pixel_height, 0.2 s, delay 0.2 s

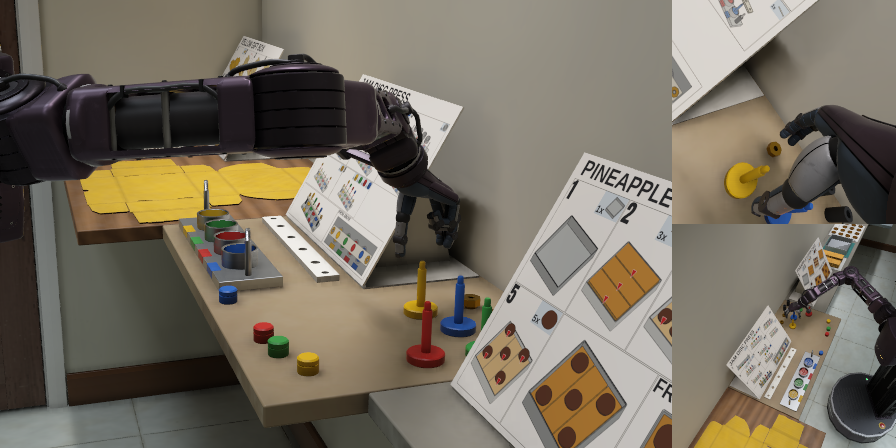R 122 362 1190, 0 100 0, 78 0 63, 68, tips 12 -1 105, 20 79 105, 6 79 106, -8 34 56, -18 32 50. Base. Camera 463, 0 27 96, 100 -1 0

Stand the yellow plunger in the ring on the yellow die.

R422253086500500500478t500511500i500489500m500488500r500500500l500500499
